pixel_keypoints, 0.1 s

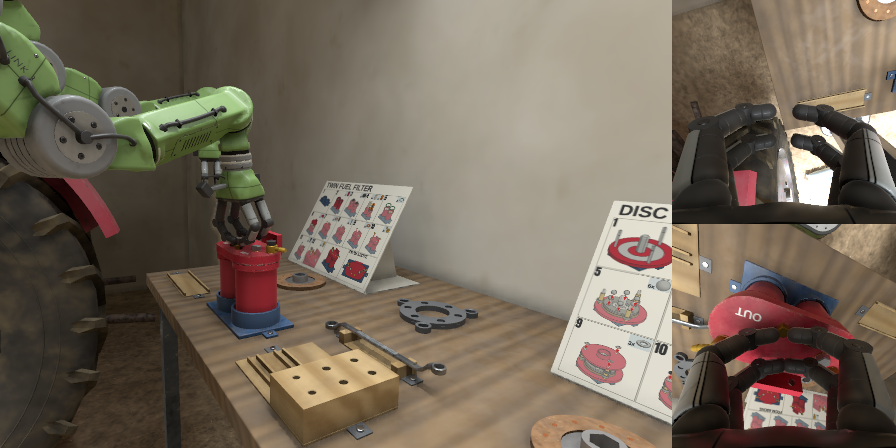R -181 39 799, 5 97 25, -83 -10 55, 7, tips 19 -12 132, 18 11 131, -18 6 129, -18 -6 129. L -368 -95 1180, -2 99 13, 33 13 -93, 15, tips 19 15 131, 18 -16 131, -18 -15 131, -18 16 131. Base. Camera 1109, 2 -99 -14

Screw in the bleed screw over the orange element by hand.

R403440499413531489411528493t500507495i500488493m500492495r500508495 L375389500376451497375450504t500500500i500500500m500501500r500500500 B500500500
